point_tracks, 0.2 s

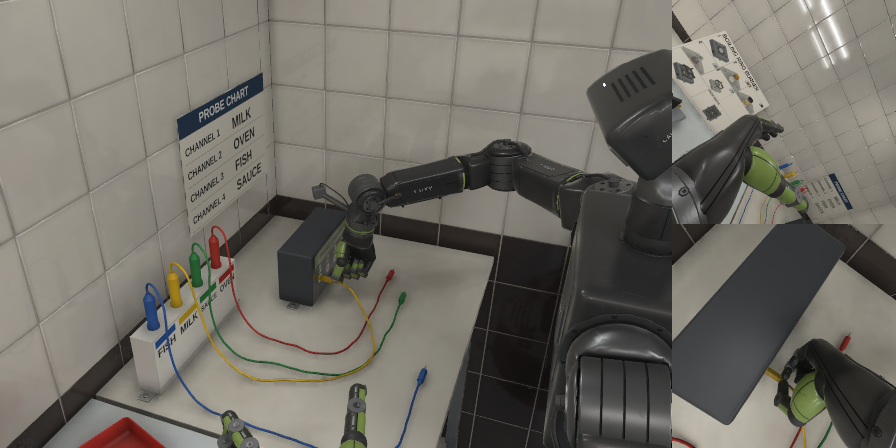R 0 130 1333, -36 93 -3, 21 11 97, 0, tips 18 38 106, 19 54 108, 7 44 65, -10 42 58, -22 40 54. L -36 169 564, -24 -58 78, 97 -20 15, 96, tips 15 12 123, 21 -106 124, 4 -106 125, -13 -107 122, -28 -104 102. Base. Camera 797, 1 -88 -48
0: (355.2, 231.5, 1.337)
1: (334.1, 284.0, 1.323)
2: (336.1, 284.2, 1.343)
3: (0.018, 0.038, 0.106)
4: (0.019, 0.054, 0.108)
5: (0.007, 0.044, 0.065)
6: (-0.010, 0.042, 0.058)
7: (-0.022, 0.040, 0.054)
10: (324.3, 540.0, 0.470)
11: (356.5, 395.1, 0.572)
12: (230.6, 426.3, 0.555)
13: (0.015, 0.012, 0.123)
14: (0.021, -0.106, 0.124)
15: (0.004, -0.106, 0.125)
16: (-0.013, -0.107, 0.122)
17: (-0.028, -0.104, 0.102)
base: (0.000, 0.000, 0.000)

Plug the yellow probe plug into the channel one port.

0: (355.5, 230.6, 1.336)
1: (334.0, 283.0, 1.319)
2: (336.8, 283.3, 1.346)
3: (0.018, 0.030, 0.106)
4: (0.018, 0.064, 0.107)
5: (0.007, 0.043, 0.073)
6: (-0.010, 0.041, 0.063)
7: (-0.021, 0.039, 0.059)
10: (324.2, 539.8, 0.470)
11: (356.5, 395.0, 0.572)
12: (230.6, 426.1, 0.555)
